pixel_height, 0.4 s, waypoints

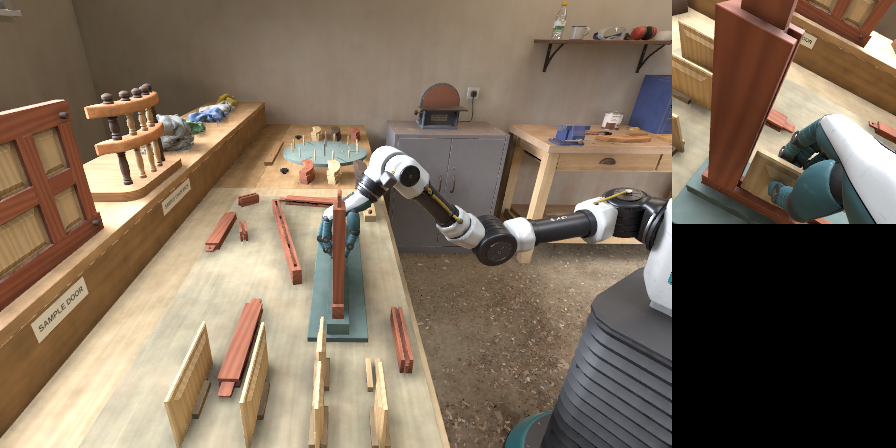R 12 431 731, -2 96 -27, -100 -3 -3, 11, tips 16 36 123, 21 62 125, 4 62 125, -12 62 122, -27 61 109. Base. Camera 598, 0 44 90, 100 -1 0

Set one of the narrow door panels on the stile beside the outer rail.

R339255162500500500489t500517493i500487496m499496498r500498499l500500500 B500500500
